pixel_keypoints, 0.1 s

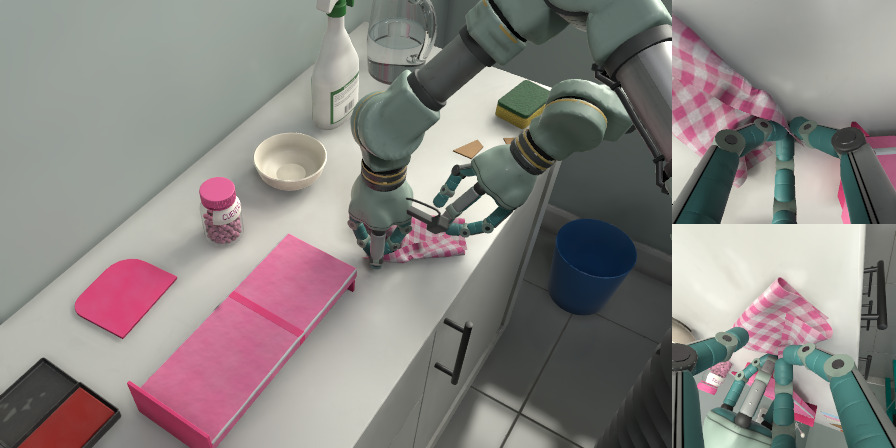R 166 -1 1015, -59 58 56, 15 76 -63, 24, tips 0 -45 146, 7 4 146, -7 4 146. L 61 41 1018, -1 69 72, -12 72 -69, 3, tips 0 15 148, 6 -2 145, -6 -2 145. Camera 1593, 0 -68 -74

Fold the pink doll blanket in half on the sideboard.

R670422501607482499614513502t500500500i498500499m502500499 L545455506540548507541534504t500497500i496500498m504501498
